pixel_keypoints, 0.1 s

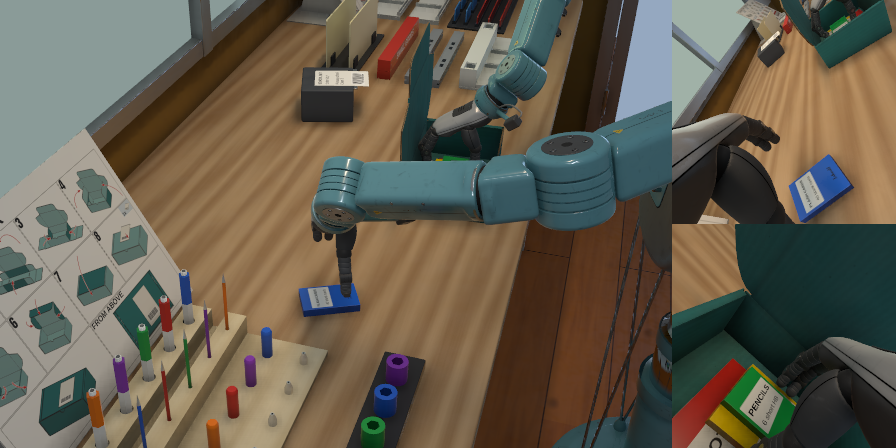R 210 -105 1693, -3 83 56, -97 -16 19, 63, tips 14 2 125, 21 80 126, 4 79 125. L -2 57 1337, -2 82 57, 22 56 -80, 96, tips 16 21 118, 21 -114 119, 4 -115 120. Base. Camera 879, 1 -84 -55

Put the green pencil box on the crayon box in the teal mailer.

R618331501640424500583411503t502487499i500511500m500515500 L499454500t500500500i500501501m500500500 B500500500
